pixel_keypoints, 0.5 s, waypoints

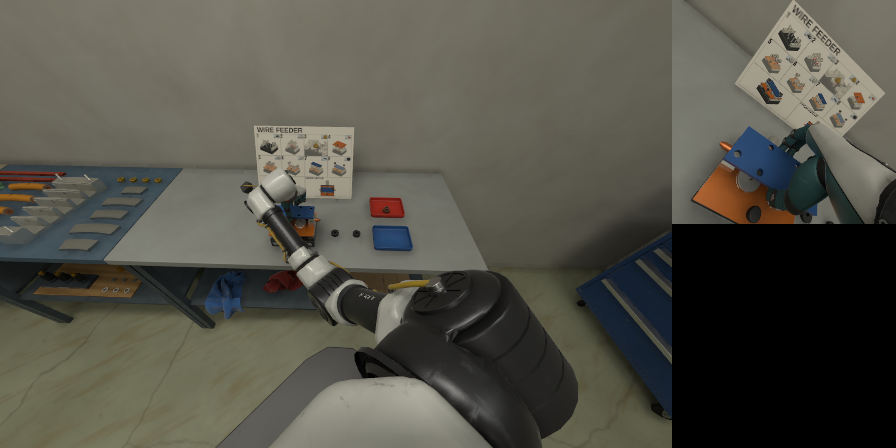R -156 -47 795, 0 68 74, 4 -74 68, 52, tips 15 14 125, 24 81 125, 6 81 126, -10 43 56, -22 42 51. Base. Head -43 47. Camera 675, 0 -68 -73

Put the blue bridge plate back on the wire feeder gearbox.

R451442510455491516457474503t501523496i499488499m500487497r500500501l500500500 B500500500
